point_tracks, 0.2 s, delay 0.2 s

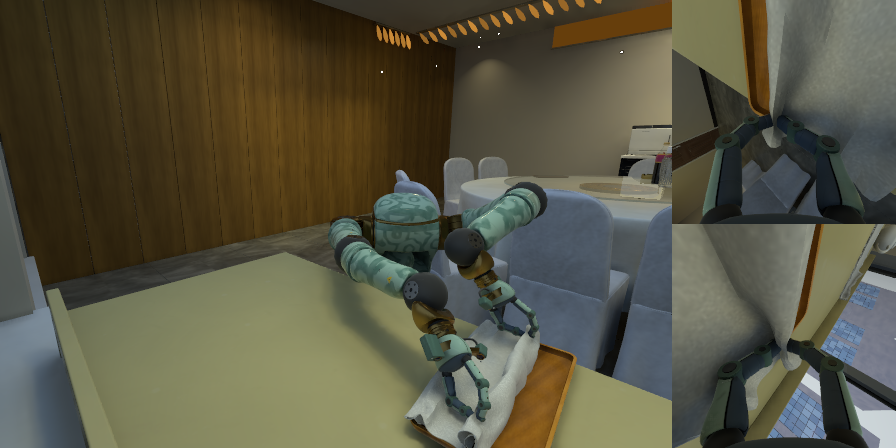R 168 228 413, 18 70 -69, 45 -68 -57, 0, tips 0 -6 94, 0 4 95. L 312 185 575, 50 84 -23, -57 52 64, 0, tips 0 -1 93, 0 -11 95. Camera 1152, -1 -97 -24
0: (437.3, 323.7, 0.496)
1: (470.5, 417.4, 0.419)
2: (482.0, 411.2, 0.407)
3: (0.000, -0.006, 0.094)
4: (0.000, 0.004, 0.095)
10: (480.3, 271.4, 0.603)
11: (517.7, 336.1, 0.582)
12: (528.7, 332.3, 0.569)
13: (0.000, -0.001, 0.093)
14: (0.000, -0.011, 0.095)

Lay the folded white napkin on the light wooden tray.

0: (437.9, 327.1, 0.496)
1: (471.2, 421.5, 0.418)
2: (482.7, 415.4, 0.407)
3: (0.000, 0.008, 0.086)
4: (0.000, -0.017, 0.080)
10: (480.4, 273.8, 0.604)
11: (517.7, 338.5, 0.582)
12: (528.8, 334.8, 0.569)
13: (0.000, -0.029, 0.061)
14: (0.000, 0.028, 0.048)
